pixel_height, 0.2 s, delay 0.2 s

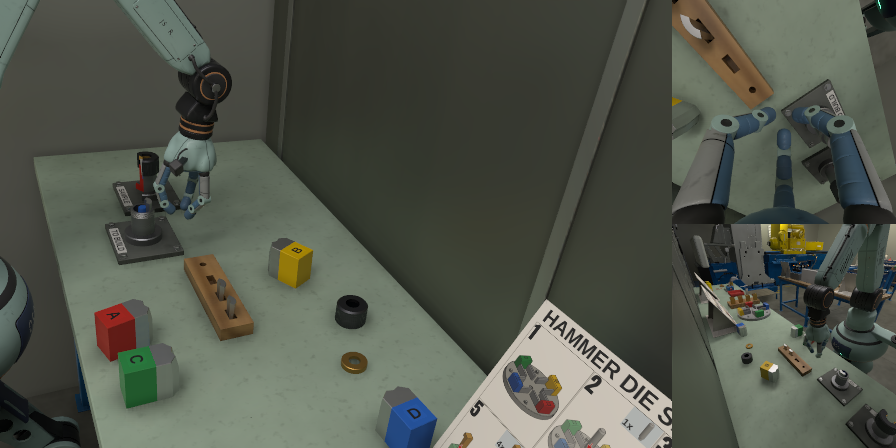R -224 590 1060, -15 99 -6, -80 -8 59, 22, tips 0 -19 147, 16 10 147, -16 10 146. Base. Camera 728, 6 49 87, 99 -11 0

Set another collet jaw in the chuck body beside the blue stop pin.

R212236131500496497499t500500500i500500500m501499500 B500500500
